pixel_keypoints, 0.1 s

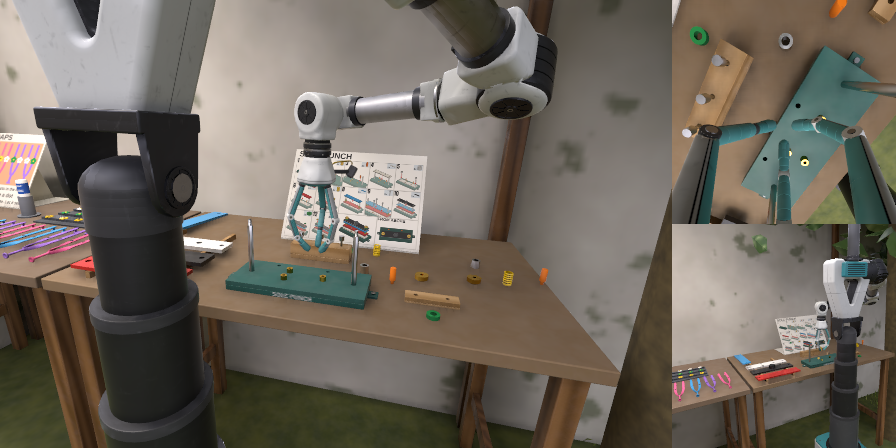R -47 50 771, -3 96 29, -22 28 -94, 24, tips 0 -18 200, 16 9 200, -15 9 200. Base. Camera 351, 4 -96 -29

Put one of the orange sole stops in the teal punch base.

R516449512514520507511527516t500500500i500500500m500500500 B500500500
